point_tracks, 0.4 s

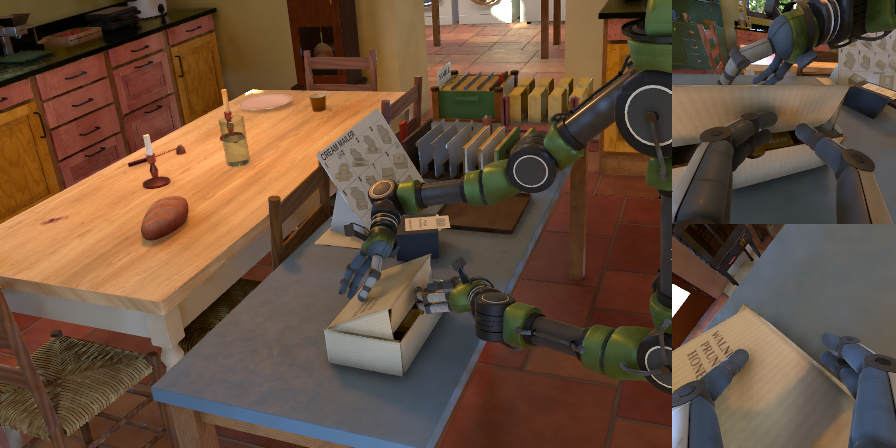R 42 147 1650, -43 89 -12, -31 -2 95, 79, tips 0 -48 145, 12 48 147, -12 48 146. L 191 142 1606, -66 0 75, 69 -39 61, 22, tips 0 21 145, 12 -16 146, -12 -21 147. Base. Camera 915, -11 -91 -41
0: (378.3, 241.2, 1.665)
1: (362.3, 293.5, 1.603)
2: (347.1, 288.7, 1.697)
3: (0.000, -0.048, 0.145)
4: (0.012, 0.048, 0.147)
5: (-0.012, 0.048, 0.146)
10: (471.6, 294.7, 1.515)
11: (432.3, 286.4, 1.618)
12: (419.9, 295.3, 1.593)
13: (0.000, 0.021, 0.145)
14: (0.012, -0.016, 0.146)
15: (-0.012, -0.021, 0.147)
base: (0.000, 0.000, 0.000)

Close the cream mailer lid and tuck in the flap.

0: (379.8, 242.4, 1.663)
1: (364.8, 295.6, 1.604)
2: (348.6, 289.6, 1.698)
3: (0.000, -0.050, 0.146)
4: (0.012, 0.047, 0.147)
5: (-0.012, 0.048, 0.147)
10: (472.4, 295.7, 1.516)
11: (434.0, 286.6, 1.621)
12: (419.9, 296.9, 1.591)
13: (0.000, 0.022, 0.145)
14: (0.012, -0.028, 0.149)
